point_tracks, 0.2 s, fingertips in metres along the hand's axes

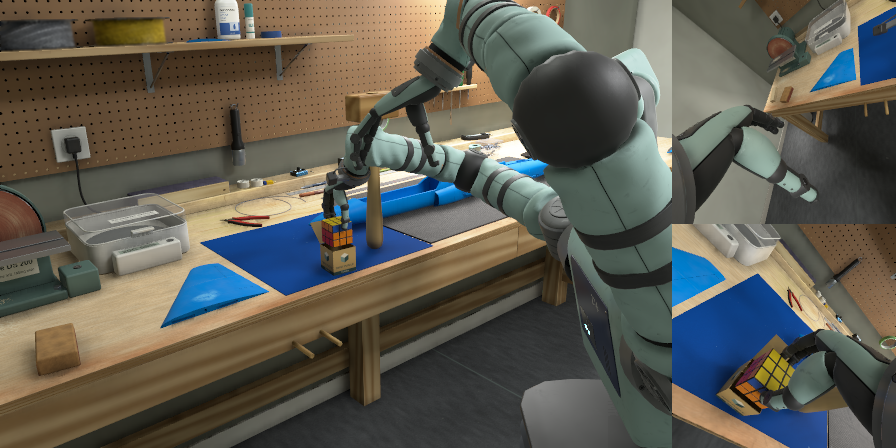R 2 -5 1231, 3 95 32, -49 -27 83, 44, tips 13 10 104, 18 66 105, 3 67 105. L 81 -86 778, 4 95 32, 99 1 -14, 81, tips 13 10 103, 18 -89 104, 3 -90 105. Camera 1422, -4 -95 -32
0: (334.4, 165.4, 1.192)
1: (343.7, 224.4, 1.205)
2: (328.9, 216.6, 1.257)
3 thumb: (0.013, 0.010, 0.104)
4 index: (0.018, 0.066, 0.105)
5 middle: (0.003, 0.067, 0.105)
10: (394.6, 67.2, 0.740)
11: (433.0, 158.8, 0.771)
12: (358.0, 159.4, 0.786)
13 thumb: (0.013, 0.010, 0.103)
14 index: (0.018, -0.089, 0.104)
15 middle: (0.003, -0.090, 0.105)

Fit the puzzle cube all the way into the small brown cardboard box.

0: (334.4, 167.4, 1.195)
1: (341.9, 225.3, 1.214)
2: (330.6, 219.3, 1.254)
3 thumb: (0.014, 0.025, 0.102)
4 index: (0.018, 0.057, 0.104)
5 middle: (0.004, 0.061, 0.104)
10: (394.8, 67.1, 0.740)
11: (433.1, 158.8, 0.771)
12: (358.1, 159.4, 0.785)
